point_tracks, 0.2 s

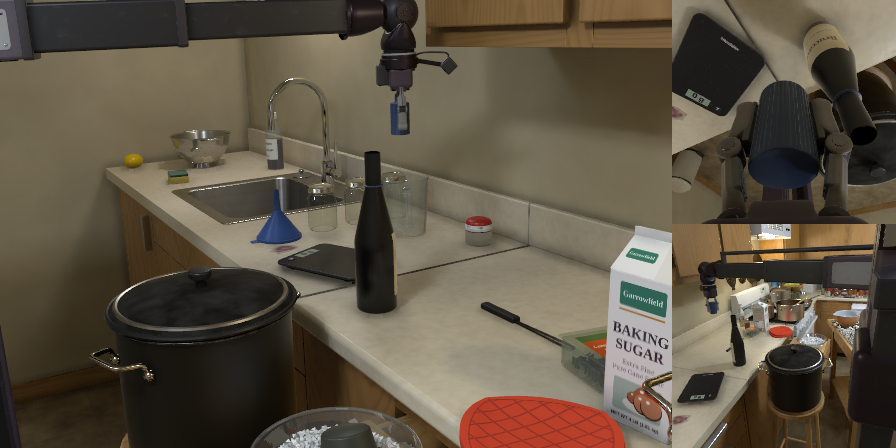R 120 -188 1363, 5 96 26, 4 26 -96, 33. Camera 1428, -4 -96 -26
0: (398.0, 55.4, 1.331)
1: (398.0, 119.8, 1.388)
2: (401.7, 123.5, 1.337)

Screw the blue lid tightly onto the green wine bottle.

0: (385.0, 57.0, 1.296)
1: (386.8, 124.2, 1.337)
2: (387.7, 125.7, 1.318)
